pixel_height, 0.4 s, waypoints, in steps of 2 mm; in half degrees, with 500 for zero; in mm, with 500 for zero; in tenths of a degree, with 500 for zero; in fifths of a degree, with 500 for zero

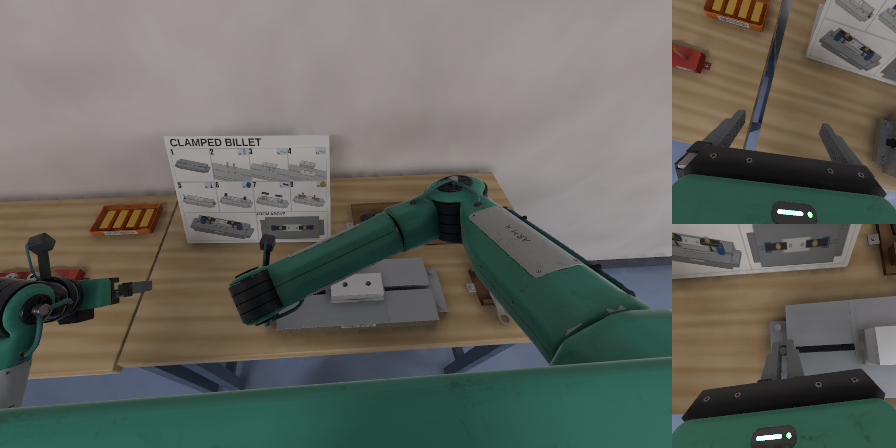R -142 607 292, -8 86 50, 99 0 16, 8. L -451 542 251, -7 86 51, 99 0 13, 110. Base. Head -4 52. Camera 1544, 0 79 61, 100 0 0

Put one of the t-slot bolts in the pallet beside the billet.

R297283469501500500492 L115288501 B500500500 E501500
